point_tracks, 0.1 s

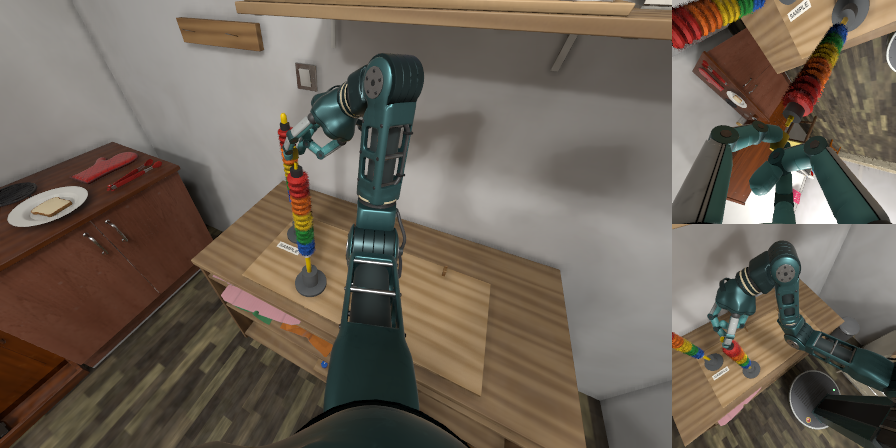R -76 -145 523, -66 46 60, 3 80 -59, 20, tips 0 -11 144, -19 -11 99, -19 11 155. Base. Head 23 45. Camera 772, 0 -71 -70
0: (336.6, 112.3, 0.452)
1: (299.2, 147.7, 0.535)
2: (298.1, 159.9, 0.511)
3: (0.000, -0.011, 0.144)
4: (-0.019, -0.011, 0.099)
5: (-0.019, 0.011, 0.155)
base: (0.000, 0.000, 0.000)
head: (0.408, 0.780)

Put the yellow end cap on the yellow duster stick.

0: (336.6, 113.8, 0.453)
1: (299.2, 150.4, 0.533)
2: (298.5, 158.2, 0.518)
3: (0.000, -0.007, 0.141)
4: (-0.018, -0.011, 0.099)
5: (-0.013, 0.008, 0.153)
